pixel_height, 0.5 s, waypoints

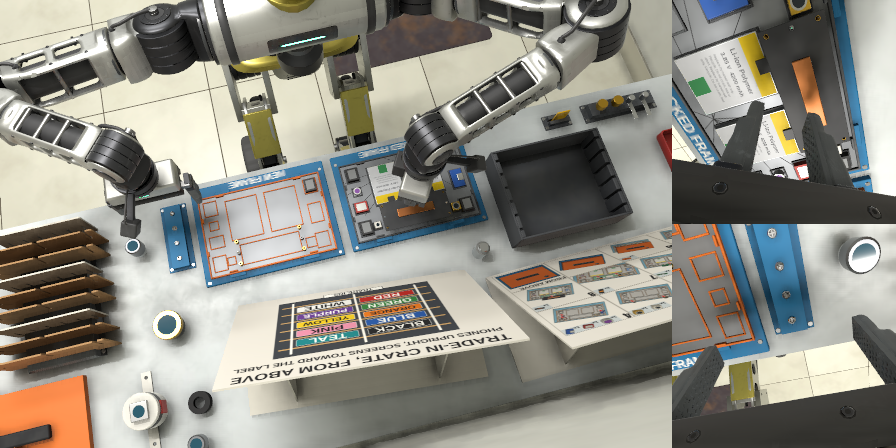R -325 909 315, 0 100 0, -97 0 -24, 110. L 121 939 350, 0 100 0, -30 0 -95, 34. Base. Camera 989, -2 96 29, 100 2 0

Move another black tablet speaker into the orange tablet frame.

R163203081 L463195045500438500500 B500500500
